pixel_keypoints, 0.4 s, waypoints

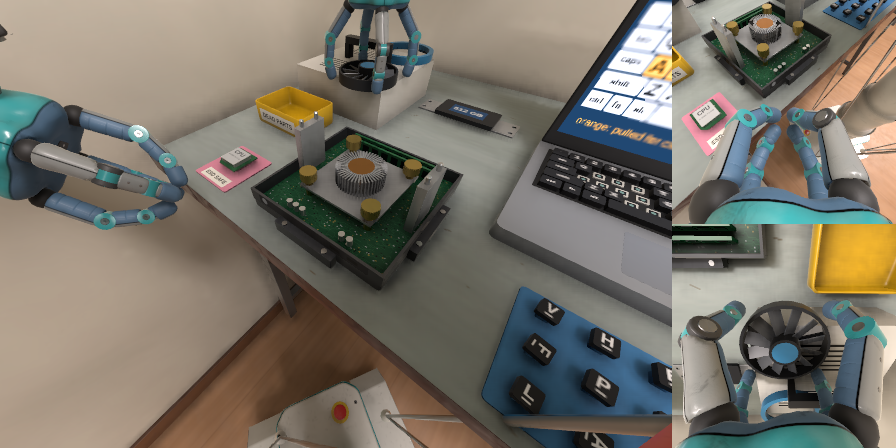R 52 -239 379, -1 64 77, -10 -77 64, 101, tips 0 -58 123, 58 0 123, 0 57 123, -60 0 123. L -160 -31 232, 82 31 48, 46 14 -87, 14, tips 0 14 123, 13 0 123, 0 -14 123, -14 0 123. Base. Head -21 50. Camera 1065, 0 -64 -77

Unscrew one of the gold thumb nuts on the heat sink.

R545106464541278463526236478t500499500i501500500m500501500r502500500 L142356496329451491334449507t500500500i500500500m500500500r500500500 B500500500 E500499
